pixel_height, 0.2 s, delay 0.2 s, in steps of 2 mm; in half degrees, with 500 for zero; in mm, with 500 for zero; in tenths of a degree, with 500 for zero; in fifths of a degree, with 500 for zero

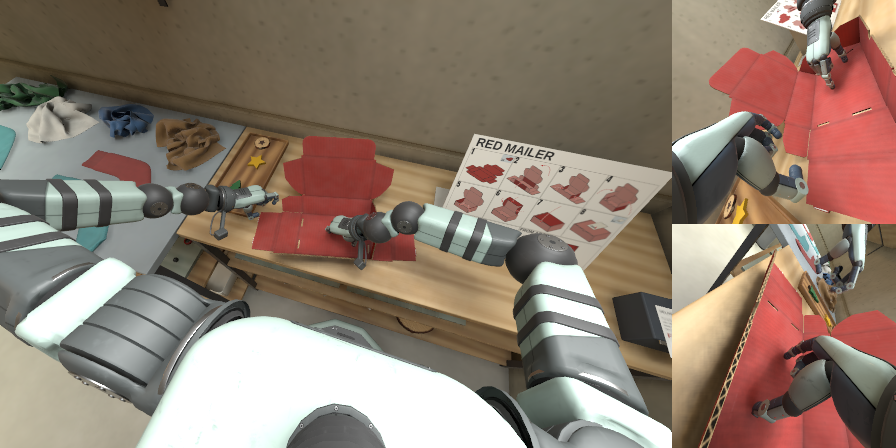R 16 664 307, 6 99 11, -87 -1 50, 48, tips 13 -2 104, 13 81 104, 5 37 63, -8 34 55. L -197 599 364, 21 97 12, -81 24 -53, 29, tips 13 -11 90, 13 -68 91, 5 -37 63, -8 -34 55. Base. Head 17 62. Camera 1461, 0 88 47, 100 0 0

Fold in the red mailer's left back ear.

R340238393500500500501t500501500i499501500m500500500r500500500 L266209431500500500499t500500500i500501500m500501499r500501500 B500500500
